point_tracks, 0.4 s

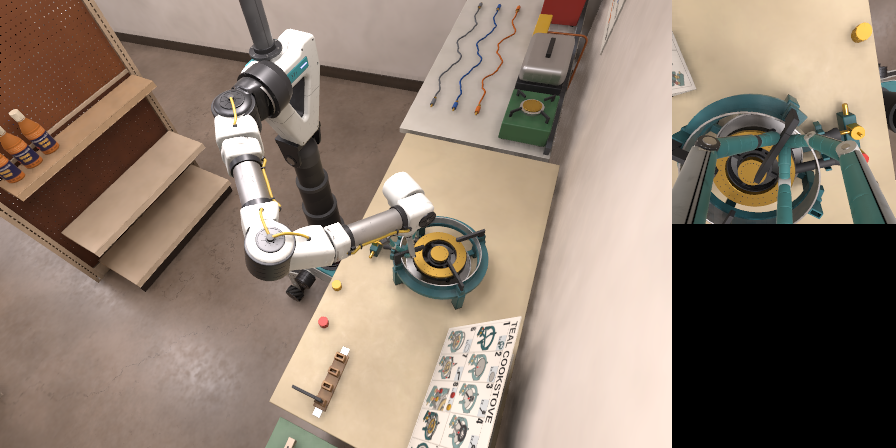R 209 83 1179, 17 55 82, -30 -76 58, 3, tips 0 -12 198, 3 4 199, -5 4 198. Base. Camera 1222, -14 -56 -82
0: (403.0, 229.1, 1.081)
1: (405.4, 253.6, 1.172)
2: (402.4, 247.6, 1.186)
3: (0.000, -0.012, 0.198)
4: (0.003, 0.004, 0.199)
5: (-0.005, 0.004, 0.198)
base: (0.000, 0.000, 0.000)

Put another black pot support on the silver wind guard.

0: (402.9, 231.0, 1.090)
1: (405.8, 255.6, 1.180)
2: (402.3, 248.6, 1.195)
3: (0.000, 0.002, 0.193)
4: (-0.012, -0.010, 0.190)
5: (0.009, -0.006, 0.191)
